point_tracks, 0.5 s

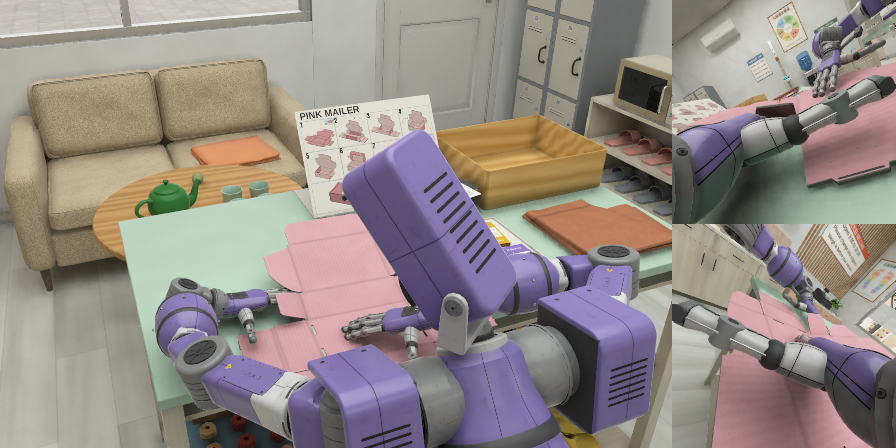R 116 275 1343, -16 84 53, -95 -27 15, 96, tips 122 1 31, 26 144 96, 4 156 98, -18 146 96. L -140 237 1435, 46 73 50, -77 61 -19, 96, tips 122 -4 31, 23 -135 106, 4 -148 108, -17 -143 100. Base. Camera 1679, -1 -88 -48
0: (403.2, 311.2, 1.280)
1: (418.0, 363.9, 1.334)
2: (364.3, 346.8, 1.352)
3: (0.122, 0.001, 0.031)
4: (0.026, 0.144, 0.096)
5: (0.004, 0.156, 0.098)
6: (-0.018, 0.146, 0.096)
10: (243.5, 293.1, 1.374)
11: (251.5, 346.6, 1.424)
12: (292.5, 313.0, 1.445)
13: (0.122, -0.004, 0.031)
14: (0.023, -0.135, 0.106)
15: (0.004, -0.148, 0.108)
16: (-0.017, -0.143, 0.100)
base: (0.000, 0.000, 0.000)

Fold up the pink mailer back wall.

0: (400.7, 317.8, 1.290)
1: (418.6, 370.1, 1.341)
2: (364.7, 355.1, 1.362)
3: (0.122, 0.001, 0.032)
4: (0.027, 0.136, 0.105)
5: (0.004, 0.145, 0.110)
6: (-0.016, 0.136, 0.107)
10: (243.2, 292.4, 1.374)
11: (251.6, 345.7, 1.424)
12: (292.6, 312.0, 1.445)
13: (0.122, -0.002, 0.032)
14: (0.033, -0.141, 0.100)
15: (0.004, -0.156, 0.098)
